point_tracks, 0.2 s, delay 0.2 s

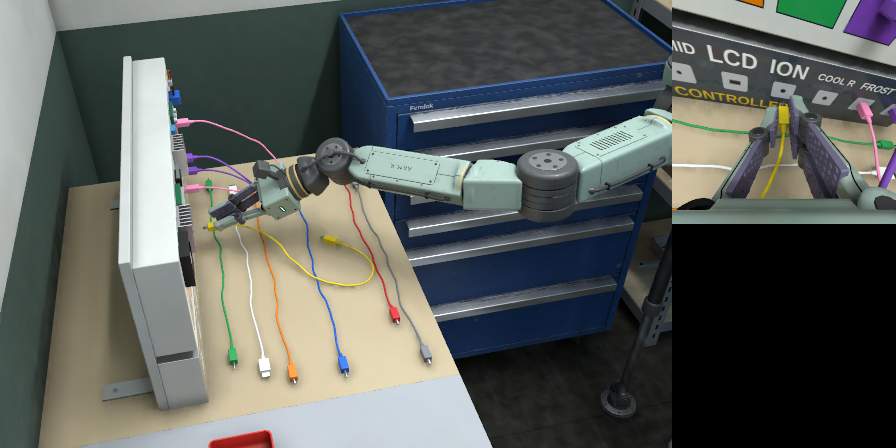R -210 -10 1386, -88 41 24, -20 -77 60, 12. Base. Camera 914, -3 -78 -62
0: (277.6, 190.4, 1.357)
1: (223.1, 224.1, 1.376)
2: (221.3, 211.0, 1.396)
base: (0.000, 0.000, 0.000)

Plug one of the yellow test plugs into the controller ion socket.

0: (267.2, 191.8, 1.353)
1: (212.5, 223.1, 1.376)
2: (211.4, 214.8, 1.388)
